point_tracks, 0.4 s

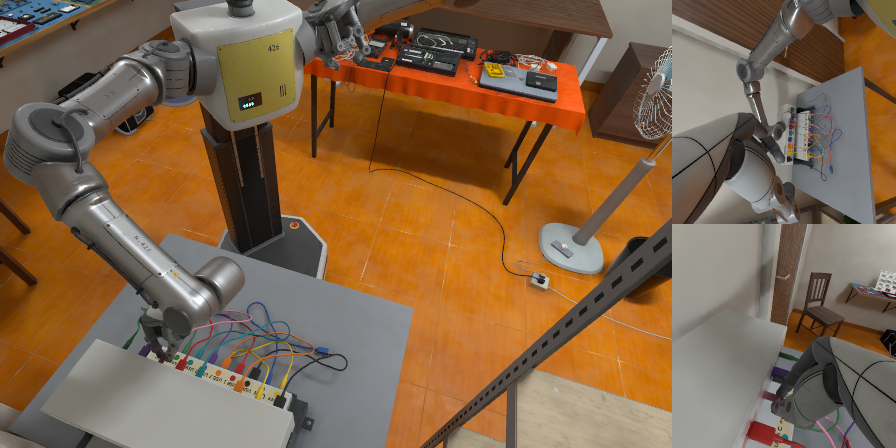R -342 258 742, -15 88 45, -93 -28 23, 0, tips 17 40 134, 17 60 136, 7 49 68, -11 46 60. L 23 -318 743, 27 88 40, 87 -40 29, 16, tips 16 -28 122, 18 -74 124, 7 -47 80, -11 -44 71. Base. Camera 923, 4 -65 -76
0: (160.1, 305.2, 0.688)
1: (167.6, 354.0, 0.739)
2: (159.4, 350.4, 0.744)
3: (0.017, 0.040, 0.134)
4: (0.017, 0.060, 0.136)
5: (0.007, 0.049, 0.068)
6: (-0.011, 0.046, 0.060)
10: (330.0, -3.3, 0.695)
11: (354.1, 61.6, 0.749)
12: (338.6, 66.5, 0.738)
13: (0.016, -0.028, 0.122)
14: (0.018, -0.074, 0.124)
15: (0.007, -0.047, 0.080)
16: (-0.011, -0.044, 0.071)
base: (0.000, 0.000, 0.000)

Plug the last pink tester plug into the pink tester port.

0: (157.7, 308.7, 0.684)
1: (165.3, 357.8, 0.735)
2: (157.0, 354.1, 0.739)
3: (0.020, 0.065, 0.123)
4: (0.022, 0.034, 0.123)
10: (329.9, -2.8, 0.694)
11: (354.0, 62.0, 0.748)
12: (338.6, 67.0, 0.737)
